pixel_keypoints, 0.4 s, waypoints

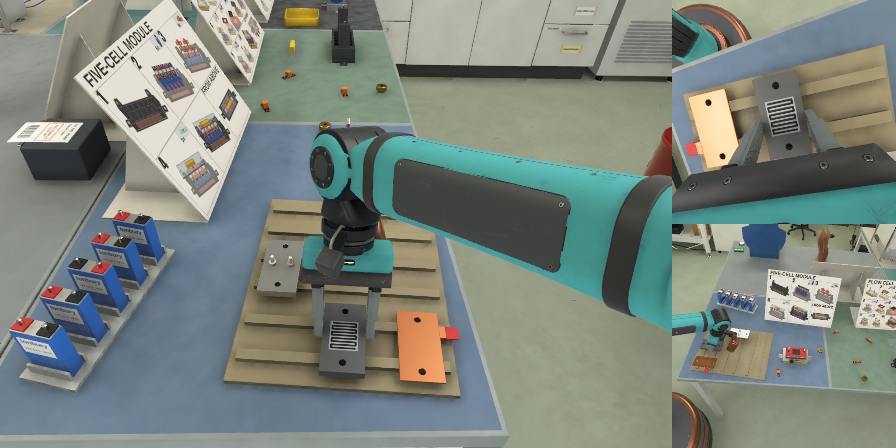R 11 138 621, -4 94 35, -100 -5 3, 58. Base. Camera 541, 2 -76 -65

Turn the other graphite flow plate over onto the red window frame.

R512506464533635471483631471 B500500500
